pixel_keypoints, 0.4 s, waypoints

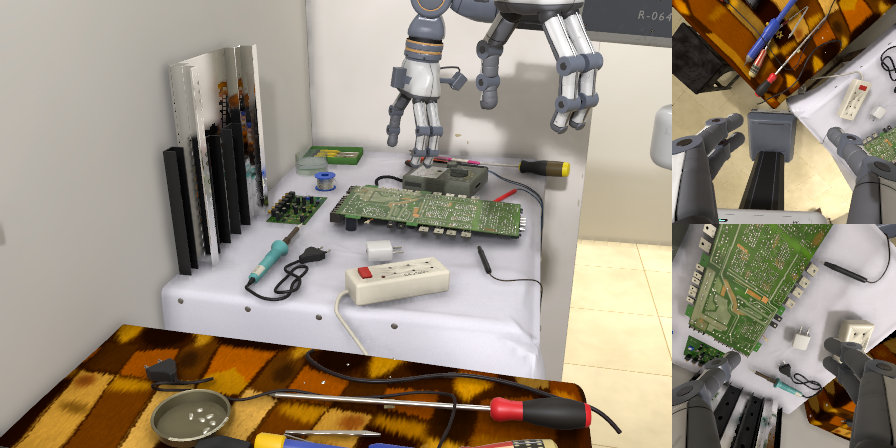R 120 -126 1118, -11 92 38, 35 40 -85, 92, tips 0 -57 146, 12 52 147, -12 52 147. L 192 -119 667, 4 92 38, -49 -32 81, 92, tips 0 57 146, 12 -52 147, -12 -52 147. Camera 489, -3 -92 -38

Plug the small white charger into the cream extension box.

R576374489548462478560491495t500513500i500483500m500483500 L699136500661310484721332519t500488500i500519500m500519500
